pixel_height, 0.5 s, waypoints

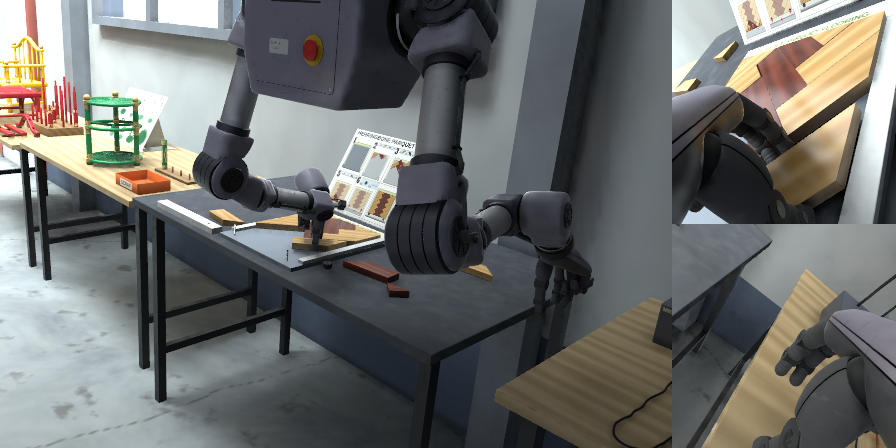R 436 468 1066, 0 100 0, 73 0 68, 56, tips 15 11 124, 24 82 125, 5 82 125, -11 40 66, -27 38 59. L -14 576 1627, 0 100 7, -4 7 -100, 45, tips 16 -16 125, 23 -76 125, 5 -76 125, -12 -43 55, -28 -40 51. Base. Camera 613, 2 30 95, 100 -7 0

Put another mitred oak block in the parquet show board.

R549302145500500500499t500500500i500500500m500499500r500500500l500500500 L315242033503499500506t500504500i500497500m500497500r500500500l500500500 B500500500
